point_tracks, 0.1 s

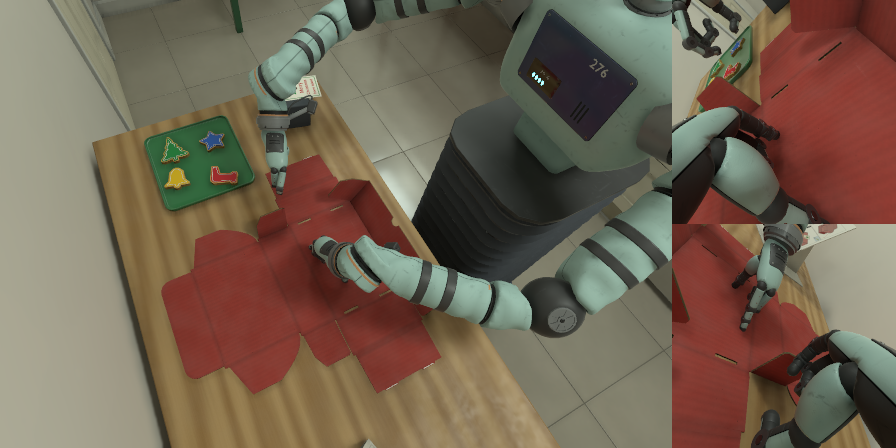R -116 -88 825, -5 59 80, 2 80 -59, 25, tips 13 13 90, 13 66 91, 5 36 62. L -17 81 811, -4 49 87, 70 63 -32, 61, tips 13 10 103, 13 -91 103, 5 -36 62. Base. Camera 759, 5 -48 -87
0: (276.6, 138.4, 0.728)
1: (281.3, 174.0, 0.838)
2: (279.9, 189.7, 0.811)
3: (0.013, 0.013, 0.090)
4: (0.013, 0.066, 0.091)
5: (0.005, 0.036, 0.062)
10: (328.7, 235.2, 0.707)
11: (340.6, 275.0, 0.798)
12: (313.8, 249.2, 0.824)
13: (0.013, 0.010, 0.103)
14: (0.013, -0.091, 0.103)
15: (0.005, -0.036, 0.062)
base: (0.000, 0.000, 0.000)

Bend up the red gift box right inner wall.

0: (276.9, 121.9, 0.761)
1: (281.8, 158.1, 0.871)
2: (280.6, 172.7, 0.844)
3: (0.014, 0.013, 0.090)
10: (329.6, 239.9, 0.718)
11: (338.5, 275.5, 0.812)
12: (316.9, 254.8, 0.833)
13: (0.017, -0.001, 0.105)
14: (0.014, -0.089, 0.103)
